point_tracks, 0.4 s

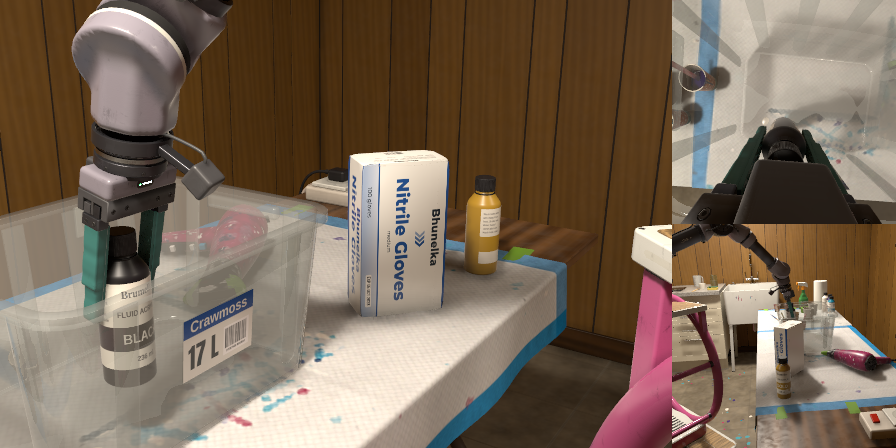R -207 71 754, -18 90 41, 56 -25 79, 51. Camera 442, 0 -95 -30
0: (128.0, 181.8, 0.705)
1: (89.3, 308.9, 0.726)
2: (146.6, 285.1, 0.782)

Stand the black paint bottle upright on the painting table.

0: (128.4, 73.9, 0.686)
1: (90.7, 207.1, 0.709)
2: (146.1, 191.0, 0.762)
